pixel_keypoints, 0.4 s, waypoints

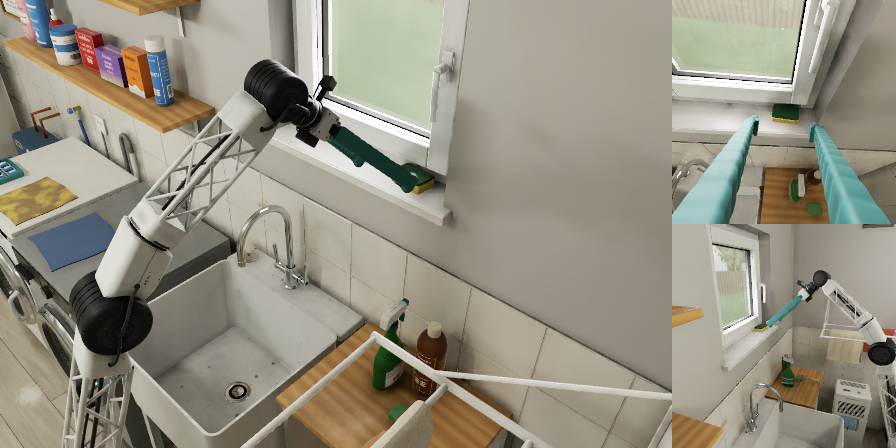R 112 -131 1363, 54 27 80, 68 43 -60, 134. Camera 1300, 0 -81 -59

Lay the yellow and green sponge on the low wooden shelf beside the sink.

R529391518532402515576436519
